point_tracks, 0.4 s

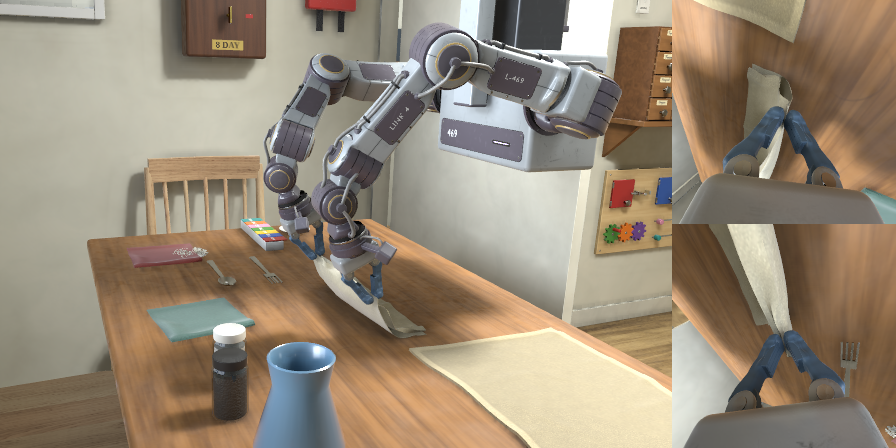R -42 55 1314, 35 85 39, -85 47 -25, 1. L 59 117 1087, 35 85 39, -85 46 -25, 2. Base. Camera 463, 3 -97 -25
0: (291.6, 198.9, 1.267)
1: (318.5, 247.7, 1.316)
2: (309.5, 252.7, 1.311)
10: (345.8, 231.9, 1.041)
11: (364.7, 295.8, 1.084)
12: (375.6, 289.5, 1.090)
base: (0.000, 0.000, 0.000)

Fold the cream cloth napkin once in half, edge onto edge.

0: (272.3, 223.3, 1.264)
1: (299.2, 271.8, 1.312)
2: (290.6, 276.5, 1.307)
10: (322.4, 261.8, 1.037)
11: (341.1, 325.3, 1.080)
12: (353.4, 318.2, 1.086)
